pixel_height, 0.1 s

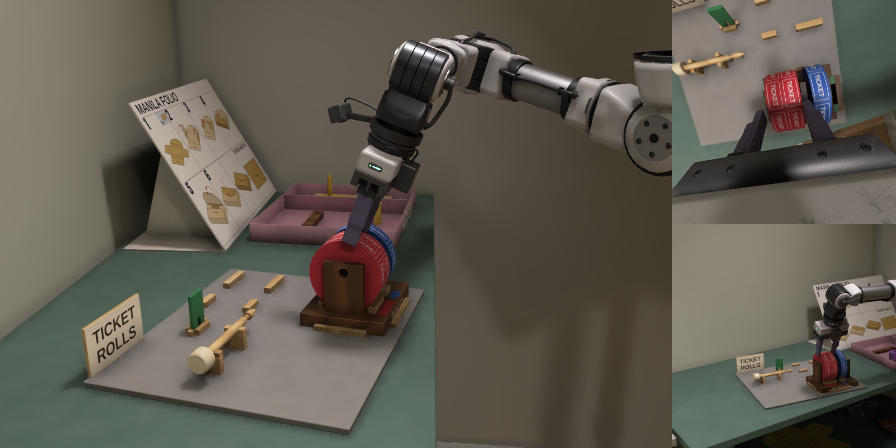R 25 285 889, -34 93 12, 30 -1 95, 51. Camera 429, -1 30 95, 100 2 0

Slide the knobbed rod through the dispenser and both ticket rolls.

R349221157505488499500
